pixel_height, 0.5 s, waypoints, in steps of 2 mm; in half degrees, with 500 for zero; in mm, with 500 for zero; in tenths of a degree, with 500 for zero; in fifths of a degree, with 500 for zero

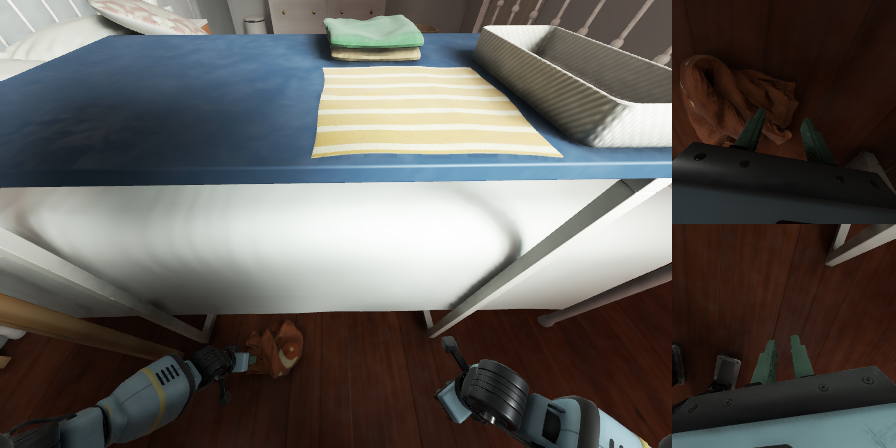R 263 662 21, 1 100 4, 87 -3 49, 20. L -308 876 112, 10 98 19, -99 10 -1, 50. Base. Head 0 52. Camera 933, 0 78 62, 100 0 0

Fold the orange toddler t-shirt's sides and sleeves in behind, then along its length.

R446390136501500500500 L246356024501501497500 B500500500
